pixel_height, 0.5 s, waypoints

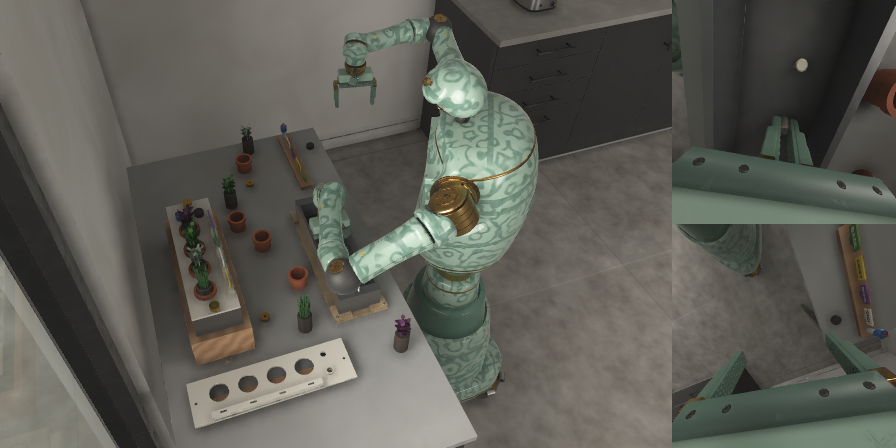R 65 1214 1730, 0 100 0, -99 0 -13, 110. L -17 1394 1234, 0 100 -2, -94 0 -33, 11. Base. Camera 1438, 0 72 69, 100 0 0

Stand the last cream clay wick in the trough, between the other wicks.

R354101223 L329247040500500500515 B500500500
